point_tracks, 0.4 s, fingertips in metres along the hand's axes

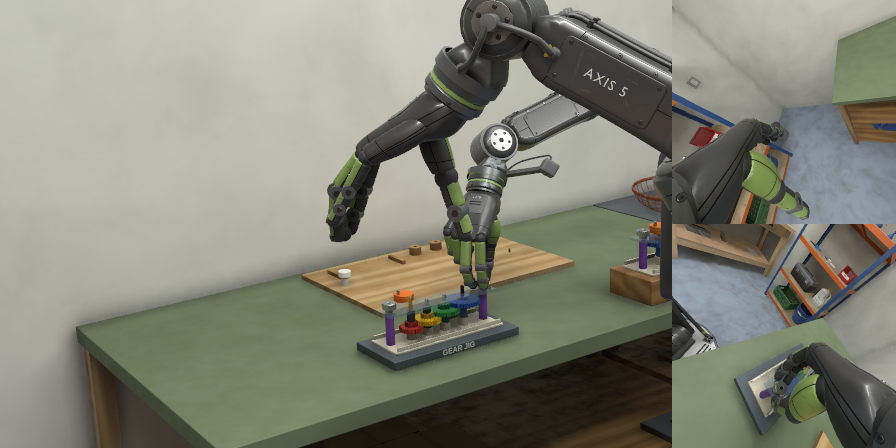R 235 88 1807, 6 96 27, -48 26 -84, 21, tips 14 27 124, 24 62 126, 6 63 125, -9 42 57, -22 41 51. L 67 3 1081, 6 96 27, 94 4 -34, 96, tips 15 12 123, 21 -106 124, 4 -106 125, -13 -107 122, -28 -104 102. Base. Camera 1517, -6 -96 -26
0: (478.9, 205.6, 1.775)
1: (485.2, 273.8, 1.824)
2: (475.8, 281.3, 1.790)
3 thumb: (0.014, 0.027, 0.124)
4 index: (0.024, 0.062, 0.126)
5 middle: (0.006, 0.063, 0.125)
6 ring: (-0.009, 0.042, 0.057)
7 little: (-0.022, 0.041, 0.051)
10: (398.6, 102.9, 1.049)
11: (463.0, 228.2, 1.062)
12: (347.6, 223.9, 1.101)
13 thumb: (0.015, 0.012, 0.123)
14 index: (0.021, -0.106, 0.124)
15 middle: (0.004, -0.106, 0.125)
16 ring: (-0.013, -0.107, 0.122)
17 little: (-0.028, -0.104, 0.102)
base: (0.000, 0.000, 0.000)

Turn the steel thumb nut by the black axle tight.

0: (478.9, 205.7, 1.775)
1: (486.5, 272.8, 1.829)
2: (474.5, 282.5, 1.785)
3 thumb: (0.015, 0.023, 0.124)
4 index: (0.023, 0.070, 0.125)
5 middle: (0.006, 0.071, 0.125)
6 ring: (-0.010, 0.040, 0.064)
7 little: (-0.021, 0.040, 0.058)
